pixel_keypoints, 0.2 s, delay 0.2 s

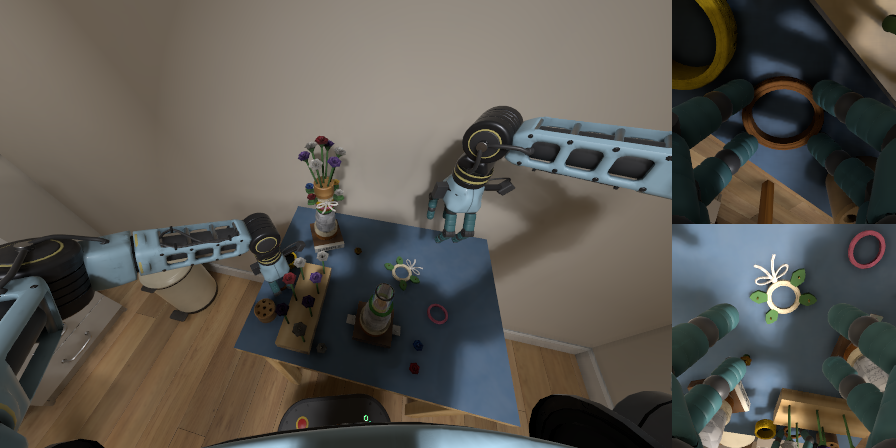R 238 3 547, 0 63 77, 3 77 -63, 50, tips 19 -33 131, 19 33 131, -19 33 131, -19 -33 131. L -158 159 688, 0 63 78, 52 66 -54, 32, tips 19 24 131, 19 -25 131, -19 -25 131, -19 23 131. Base. Camera 649, 0 -63 -78

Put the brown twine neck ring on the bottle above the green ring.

R627440500601481504610522496t500500500i500501500m500501500r500499500 L430539468443584478437568467t500489497i500517495m500516496r500484495 B500500500
